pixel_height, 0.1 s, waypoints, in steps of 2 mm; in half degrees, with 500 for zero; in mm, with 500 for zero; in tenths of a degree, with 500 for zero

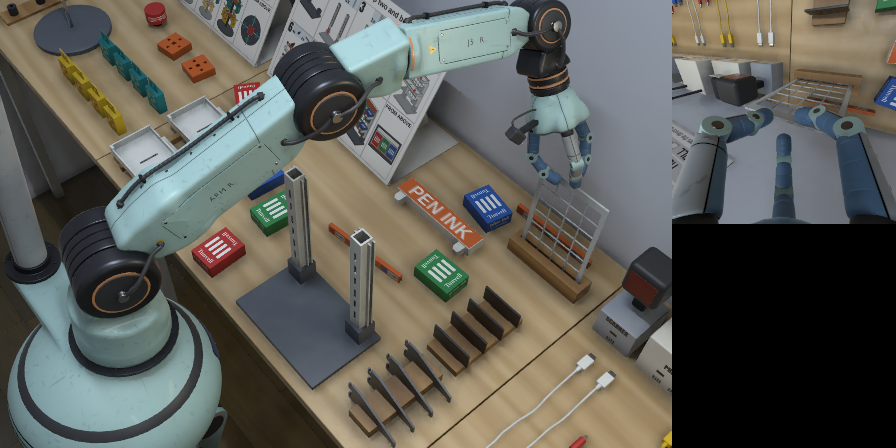R 359 964 854, 31 87 -40, -9 44 89, 28, tips 0 -22 146, 19 11 147, -19 11 147. Base. Camera 2062, -1 79 62, 100 1 0

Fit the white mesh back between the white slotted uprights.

R572187538501500501501t500500500i500501500m500500500 B500500500
